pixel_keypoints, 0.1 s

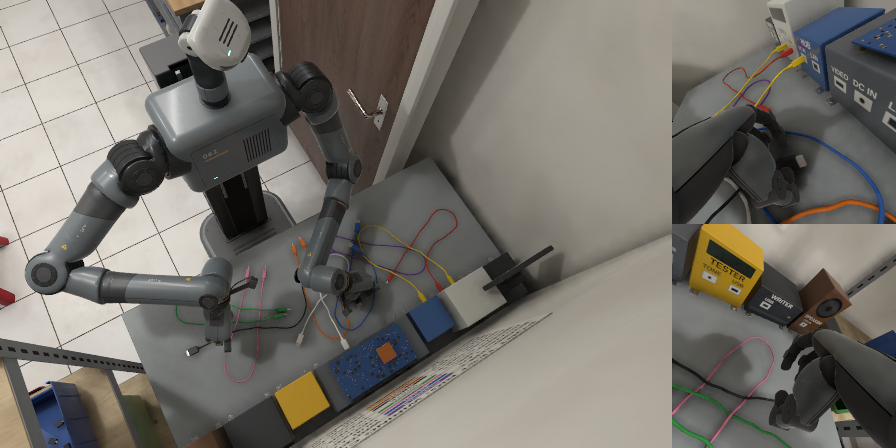R -302 294 1204, -17 37 92, 1 93 -37, 16, tips 17 24 108, 26 69 109, 6 44 75, -13 40 67. L 73 223 1352, -2 55 83, -85 43 -31, 17, tips 17 -23 108, 26 -68 109, 6 -44 69, -13 -41 61. Base. Camera 1342, 7 -35 -93

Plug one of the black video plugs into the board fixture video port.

R386648500t500500500i500500500m500500500r500500499 L522578491516608493524601491t500500500i500499500m500500505r500501504 B500500500
